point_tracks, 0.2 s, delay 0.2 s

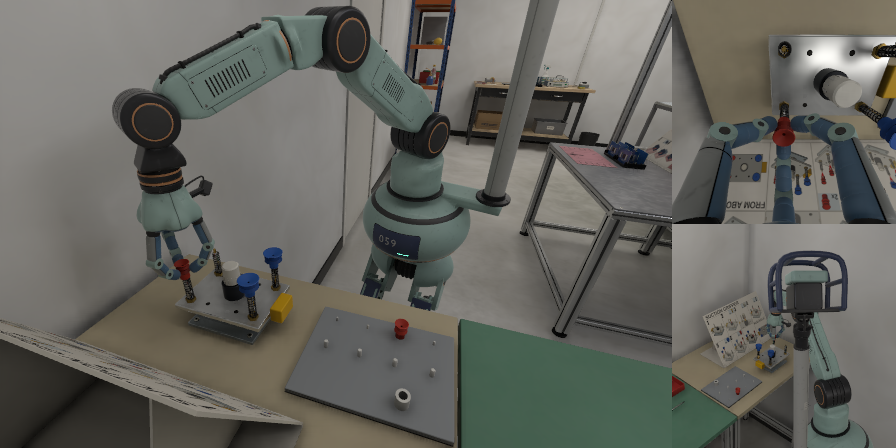R -269 74 567, -3 88 47, 66 37 -65, 20, tips 0 -18 145, 15 8 145, -16 9 145. Base. Camera 469, 2 -88 -48
0: (166.7, 203.1, 0.510)
1: (177.8, 260.3, 0.580)
2: (185.9, 270.6, 0.554)
3: (0.000, -0.018, 0.145)
4: (0.015, 0.008, 0.145)
5: (-0.016, 0.009, 0.145)
base: (0.000, 0.000, 0.000)

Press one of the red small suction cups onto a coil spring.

0: (165.5, 198.7, 0.506)
1: (176.5, 256.3, 0.577)
2: (185.5, 267.6, 0.549)
3: (0.000, -0.019, 0.145)
4: (0.018, 0.009, 0.145)
5: (-0.018, 0.009, 0.145)
